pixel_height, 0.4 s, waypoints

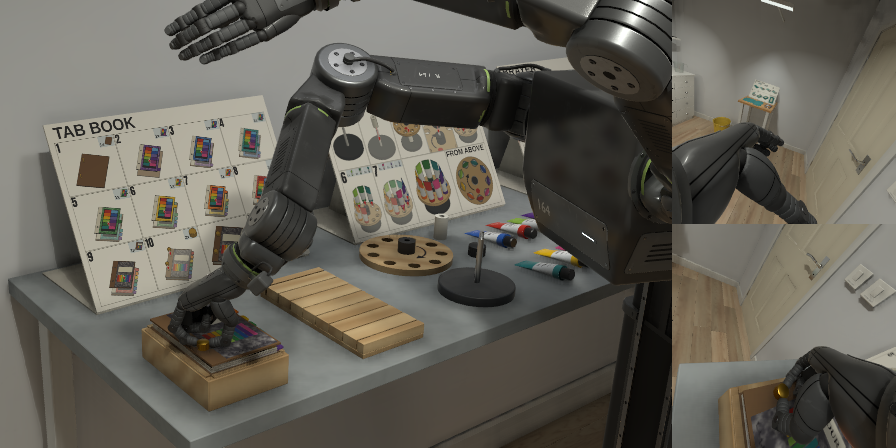R -147 583 1083, 0 100 0, -99 0 15, 3, tips 11 27 90, 15 50 89, 5 36 58, -8 34 52, -18 34 46. L -134 153 987, -79 53 32, 38 0 93, 81, tips 13 10 103, 18 -89 104, 3 -90 105, -11 -90 102, -24 -88 86. Base. Camera 643, 2 35 94, 100 -4 0

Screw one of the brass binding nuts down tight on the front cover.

R201348061500417500505t501497501i500503500m500500500r500500501l500500501 L200026490 B500500500
